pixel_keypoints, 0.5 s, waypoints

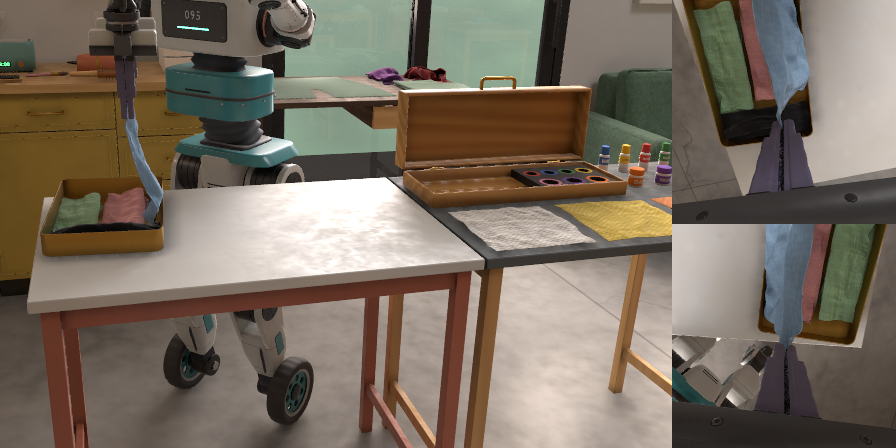R -479 -310 1803, -2 94 35, -98 5 -21, 2. L -428 -229 1589, -3 94 35, 98 -4 21, 2. Base. Camera 618, 3 -94 -35

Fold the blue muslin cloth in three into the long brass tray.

R279235500286313500280313500 L274258500285346501270347500 B500500500
